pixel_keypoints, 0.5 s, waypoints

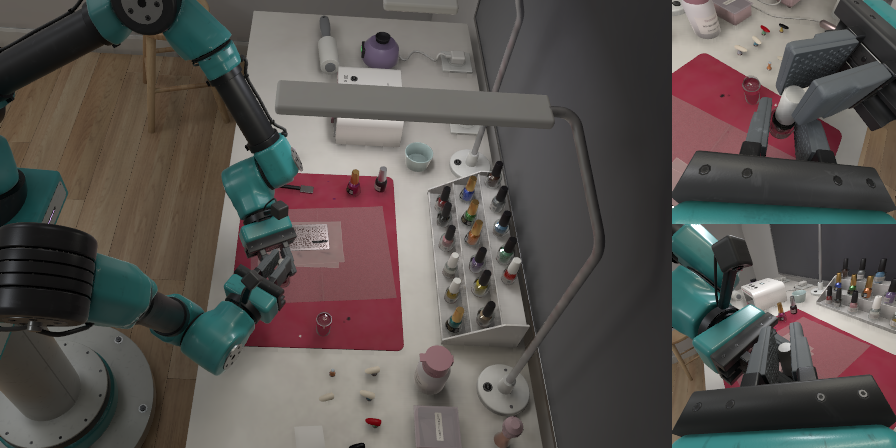R -102 71 1150, 54 -70 47, 84 45 -29, 16. L -103 91 1196, 37 91 -17, -90 31 -29, 27. Camera 1136, 6 -60 -80

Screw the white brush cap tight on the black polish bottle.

R402629501439551498448560502 L422485499441574503450568496
